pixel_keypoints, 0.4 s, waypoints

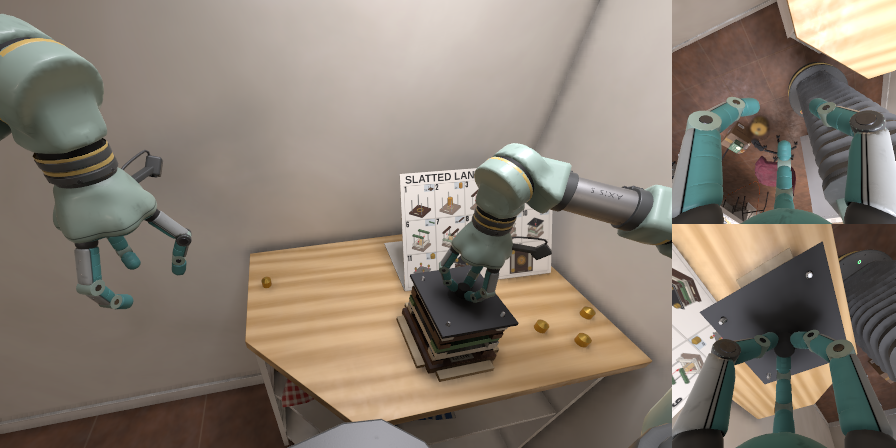R 249 121 567, -1 80 60, -71 42 -57, 18, tips 0 -16 146, 14 9 146, -16 9 146. L -256 67 393, 0 79 61, 93 -22 29, 63, tips 0 40 147, 35 -20 147, -35 -20 147. Base. Camera 609, 0 -79 -61

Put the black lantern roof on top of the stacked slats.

R645523506628588497623598513t500503499i495498498m506497497 L265460499344560501271587498t500501500i500500500m500500500 B500500500
